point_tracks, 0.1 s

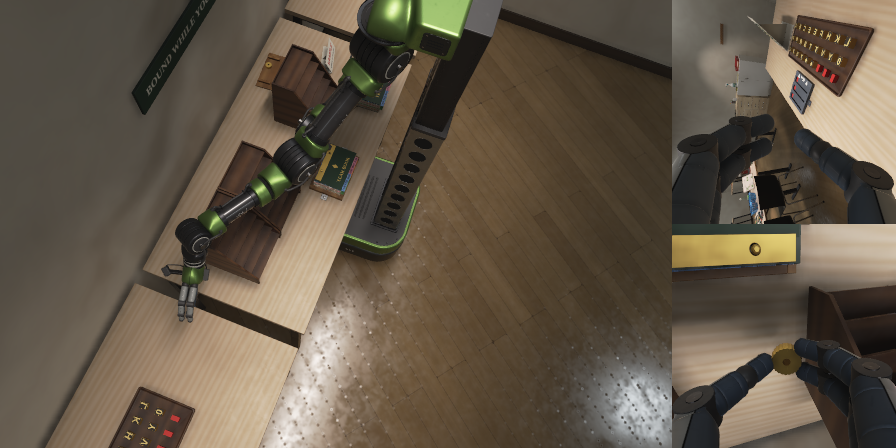R -128 -238 1785, -31 48 82, -28 78 -56, 17, tips 0 -17 145, 12 17 146, -12 17 146. L -411 251 1396, -15 99 2, -8 -3 100, 18, tips 0 18 146, 12 -17 147, -12 -17 147. Base. Camera 1723, 7 -35 -94
0: (308.0, 134.8, 1.687)
1: (300.6, 152.2, 1.796)
2: (297.3, 159.6, 1.775)
3: (0.000, -0.017, 0.145)
4: (0.012, 0.017, 0.146)
5: (-0.012, 0.017, 0.146)
10: (192.8, 270.8, 1.394)
11: (188.2, 312.1, 1.415)
12: (185.2, 315.0, 1.377)
13: (0.000, 0.018, 0.146)
14: (0.012, -0.017, 0.147)
15: (-0.012, -0.017, 0.147)
base: (0.000, 0.000, 0.000)

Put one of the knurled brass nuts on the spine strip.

0: (315.4, 143.8, 1.681)
1: (311.2, 160.2, 1.793)
2: (311.7, 165.5, 1.784)
3: (0.000, -0.010, 0.142)
4: (0.012, 0.011, 0.144)
5: (-0.012, 0.012, 0.145)
10: (192.8, 270.6, 1.393)
11: (188.2, 312.0, 1.415)
12: (185.3, 314.9, 1.377)
